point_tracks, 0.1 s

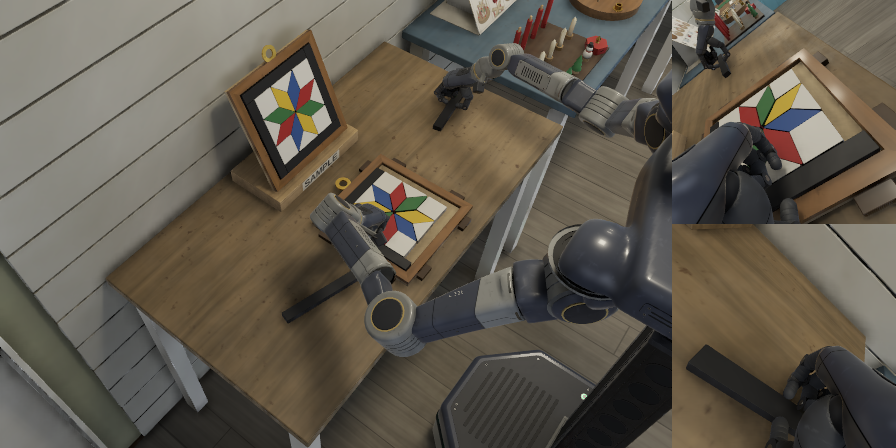R 330 -338 1789, 0 60 80, -87 -40 30, 11, tips 18 28 106, 18 63 108, 6 44 71, -9 40 64, -21 39 58. L 86 43 1475, 7 62 78, -61 65 -46, 19, tips 16 -23 107, 17 -71 107, 6 -44 73, -10 -41 62, -22 -40 57. Base. Camera 1243, 0 -60 -80
0: (456.8, 71.6, 1.692)
1: (455.3, 106.6, 1.784)
2: (445.4, 103.0, 1.793)
3: (0.018, 0.028, 0.106)
4: (0.018, 0.063, 0.108)
5: (0.006, 0.044, 0.071)
6: (-0.009, 0.040, 0.064)
7: (-0.021, 0.039, 0.058)
10: (370.1, 208.5, 1.382)
11: (366.6, 246.7, 1.466)
12: (376.2, 235.7, 1.484)
13: (0.016, -0.023, 0.107)
14: (0.017, -0.071, 0.107)
15: (0.006, -0.044, 0.073)
16: (-0.010, -0.041, 0.062)
17: (-0.022, -0.040, 0.057)
base: (0.000, 0.000, 0.000)

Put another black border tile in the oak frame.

0: (457.3, 69.3, 1.685)
1: (454.0, 103.9, 1.778)
2: (447.6, 101.5, 1.784)
3: (0.017, 0.032, 0.105)
4: (0.018, 0.058, 0.106)
5: (0.006, 0.044, 0.068)
6: (-0.009, 0.040, 0.061)
7: (-0.020, 0.039, 0.056)
10: (366.5, 210.9, 1.370)
11: (363.4, 249.4, 1.454)
12: (371.7, 237.4, 1.474)
13: (0.017, -0.022, 0.107)
14: (0.016, -0.071, 0.107)
15: (0.006, -0.044, 0.074)
16: (-0.010, -0.041, 0.063)
17: (-0.021, -0.039, 0.059)
